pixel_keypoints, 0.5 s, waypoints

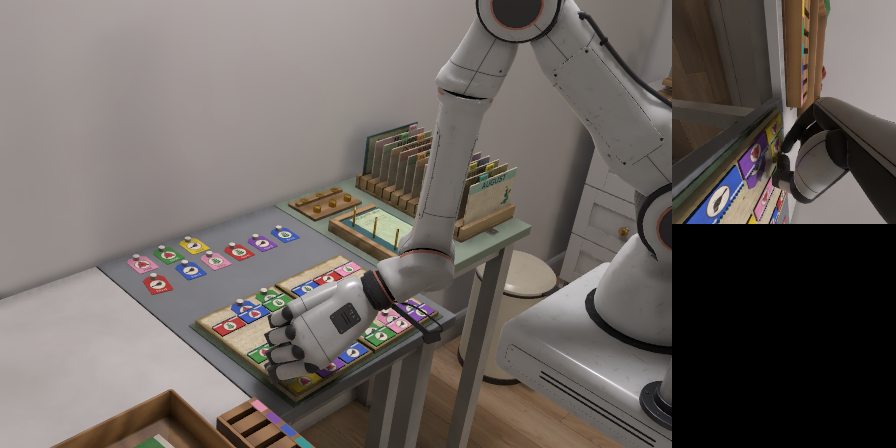R -96 216 1257, -68 33 65, -52 41 -75, 0, tips 24 53 155, 26 79 157, 9 64 89, -15 61 79, -32 59 72. Base. Camera 825, 9 -87 -48

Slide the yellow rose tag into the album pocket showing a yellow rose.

R498679492450701492443711492t501506497i501494497m500500500r501501500l501500501 B500500500
